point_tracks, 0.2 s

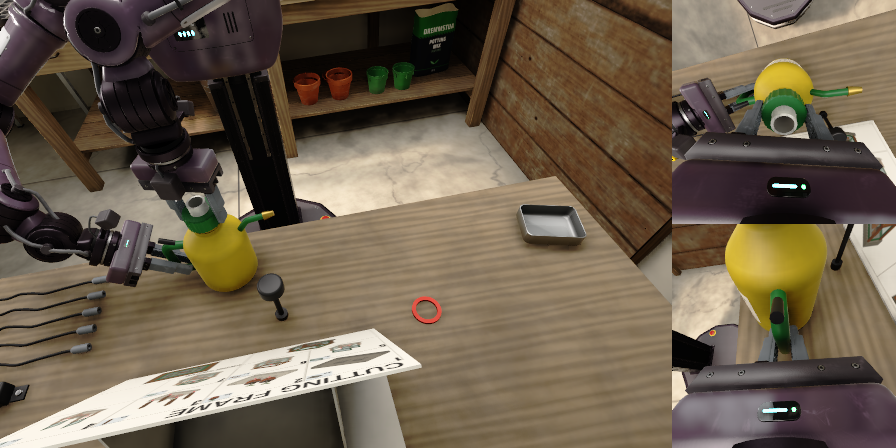R -292 77 681, 82 27 51, 15 75 -64, 16. L -226 -18 589, 7 64 77, 99 6 -13, 58. Base. Camera 1375, -6 -64 -76
0: (114.9, 248.3, 0.621)
1: (186.2, 255.1, 0.693)
2: (183.9, 270.2, 0.670)
10: (170.2, 156.2, 0.497)
11: (222.6, 213.5, 0.584)
12: (179.3, 211.0, 0.594)
base: (0.000, 0.000, 0.000)

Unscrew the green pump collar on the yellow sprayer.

0: (115.2, 248.1, 0.621)
1: (186.0, 258.2, 0.688)
2: (184.7, 266.7, 0.675)
10: (171.0, 156.2, 0.496)
11: (220.4, 212.5, 0.585)
12: (181.5, 212.0, 0.592)
